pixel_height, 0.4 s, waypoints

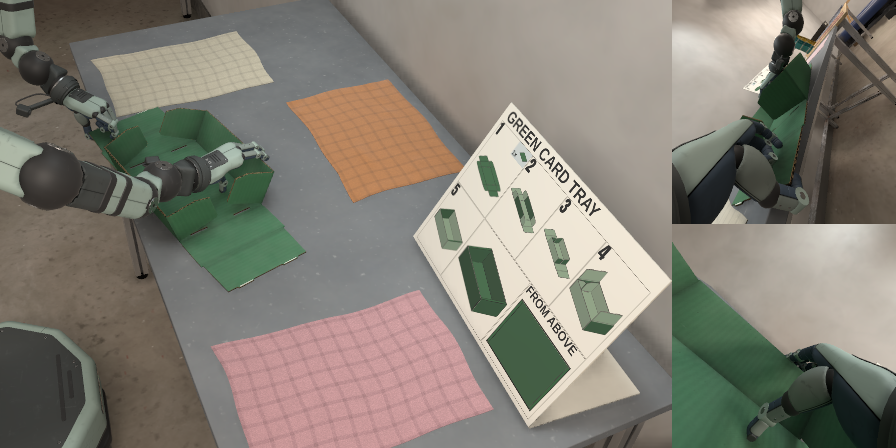R -164 944 1165, 34 81 48, 67 -57 48, 81, tips 13 -10 102, 18 90 104, 4 90 106, -10 91 102. L -458 987 1309, 37 91 -18, -82 41 41, 26, tips 13 -13 90, 13 -66 91, 5 -37 62, -8 -34 56. Base. Camera 982, 1 68 73, 100 -2 0

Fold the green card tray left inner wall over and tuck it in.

R238175024499500500500t502495499i500497501m500500500r500500500 L106134008501502500501t500500500i499500500m500500499r500499499
